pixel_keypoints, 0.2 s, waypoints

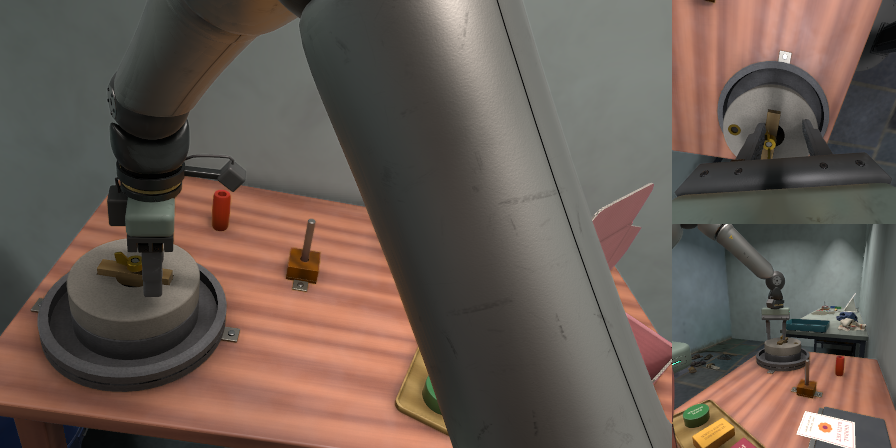R -225 56 641, -18 80 57, 23 60 -77, 52. Camera 1363, 18 -81 -56

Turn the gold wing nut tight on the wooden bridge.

R310459469312556470313613475
